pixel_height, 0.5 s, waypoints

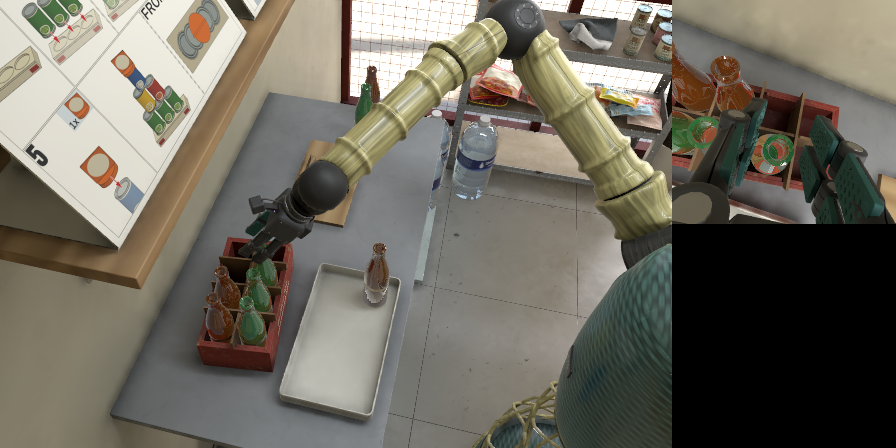R -155 951 730, -58 81 8, 15 1 99, 42. Camera 1167, 0 77 63, 100 0 0

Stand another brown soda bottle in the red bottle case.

R284231251500501500505
